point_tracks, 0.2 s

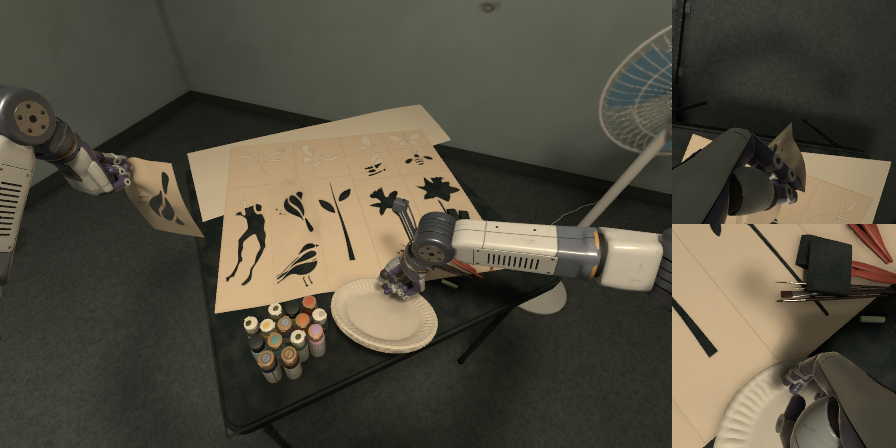R 97 143 699, -69 59 43, 61 15 78, 32, tips 21 44 80, 18 93 127, 4 89 126, -10 40 66, -22 39 60. L -425 -120 601, 16 -36 92, 27 -88 -39, 0, tips 14 -42 126, 25 -49 125, 4 -51 121, -10 -40 65, -21 -39 58. Base. Head -5 48. Camera 664, 0 -67 -74
0: (419.3, 257.2, 0.648)
1: (371.2, 285.4, 0.679)
2: (382.6, 285.3, 0.719)
3: (0.021, 0.044, 0.080)
4: (0.018, 0.093, 0.127)
5: (0.004, 0.089, 0.126)
6: (-0.010, 0.040, 0.066)
7: (-0.022, 0.039, 0.060)
10: (59.0, 174.9, 0.490)
11: (119.4, 157.2, 0.597)
12: (119.4, 166.9, 0.605)
13: (0.014, -0.042, 0.126)
14: (0.025, -0.049, 0.125)
15: (0.004, -0.051, 0.121)
16: (-0.010, -0.040, 0.065)
17: (-0.021, -0.039, 0.058)
base: (0.000, 0.000, 0.000)
head: (-0.088, 0.837)

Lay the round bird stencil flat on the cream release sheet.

0: (419.0, 257.3, 0.649)
1: (370.2, 285.5, 0.677)
2: (383.0, 285.4, 0.722)
3: (0.021, 0.044, 0.081)
4: (0.028, 0.100, 0.125)
5: (0.004, 0.093, 0.126)
6: (-0.010, 0.040, 0.067)
10: (59.2, 175.0, 0.491)
11: (119.5, 157.2, 0.597)
12: (119.5, 166.9, 0.605)
13: (0.015, -0.049, 0.124)
14: (0.023, -0.045, 0.124)
15: (0.005, -0.047, 0.118)
17: (-0.021, -0.039, 0.057)
